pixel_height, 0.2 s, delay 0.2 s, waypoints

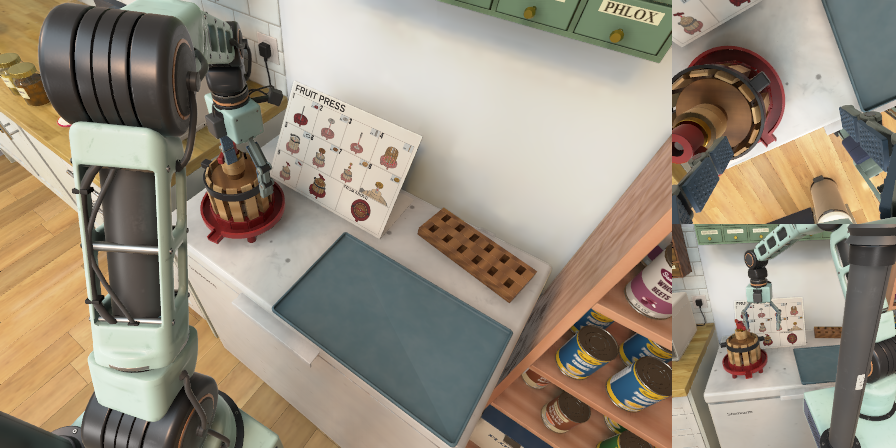R -182 580 617, 0 100 0, 67 0 -75, 122. Base. Camera 815, 1 77 64, 100 -1 0

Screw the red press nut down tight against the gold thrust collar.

R228164234499499500500 B500501500
